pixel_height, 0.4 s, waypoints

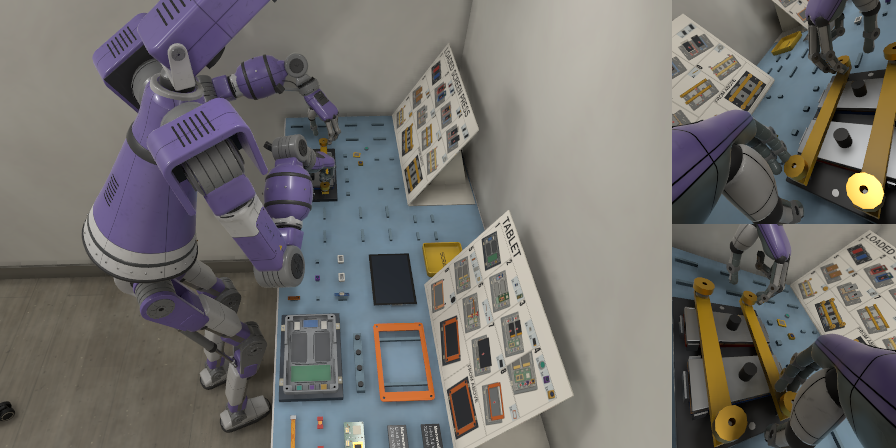R -50 1053 1123, 0 100 0, 68 0 74, 40, tips 15 21 124, 24 72 126, 7 80 127, -10 40 66. L -39 1053 1338, 0 100 0, -79 0 61, 41, tips 15 -20 124, 24 -79 126, 6 -73 125, -10 -40 66. Base. Camera 1112, 0 74 68, 100 0 0

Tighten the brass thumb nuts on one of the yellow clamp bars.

R323188058499500500488t500500500i500500500m498489498r500500500 L315139058500500500488t500500500i500509499m500500500r500500500 B500500500
